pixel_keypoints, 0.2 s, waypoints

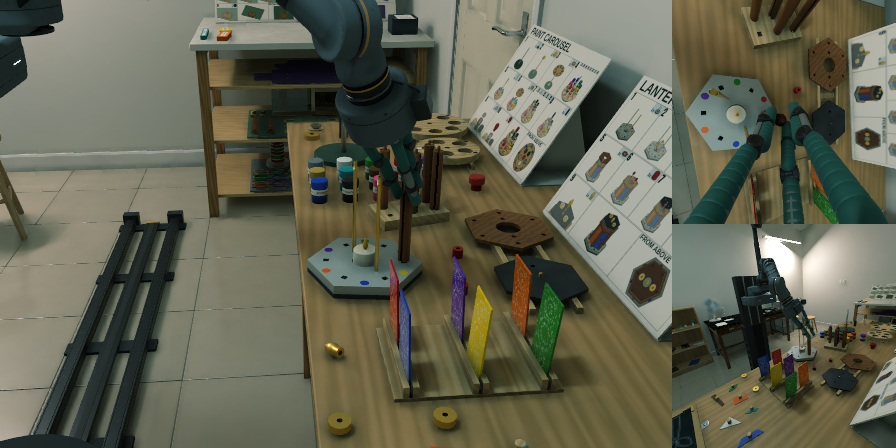R 111 -53 1018, 34 62 71, 60 -72 35, 23. Base. Camera 1360, 0 -90 -43

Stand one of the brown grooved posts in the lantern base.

R551366502565464503579437501 B500500500
